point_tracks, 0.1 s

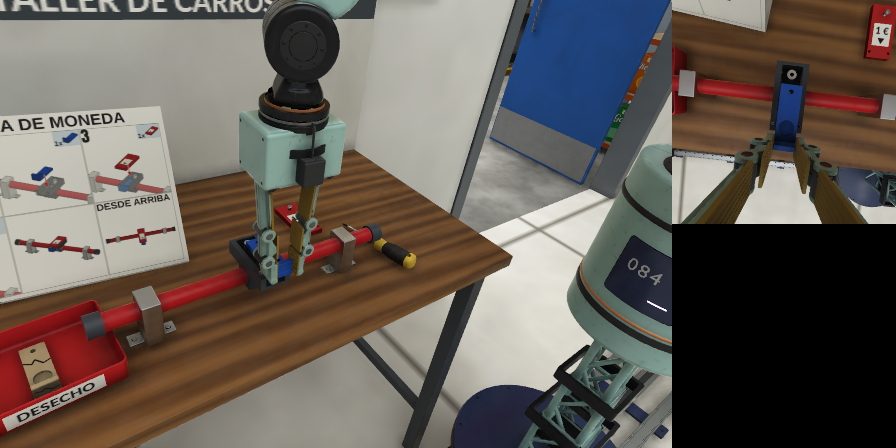R -83 60 723, -12 82 56, 82 -24 52, 33. Base. Camera 1420, 12 -83 -55
0: (286.9, 195.9, 0.656)
1: (267.1, 265.8, 0.710)
2: (296.7, 256.5, 0.737)
base: (0.000, 0.000, 0.000)

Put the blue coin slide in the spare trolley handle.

0: (286.9, 200.6, 0.661)
1: (276.5, 267.4, 0.721)
2: (287.6, 263.7, 0.732)
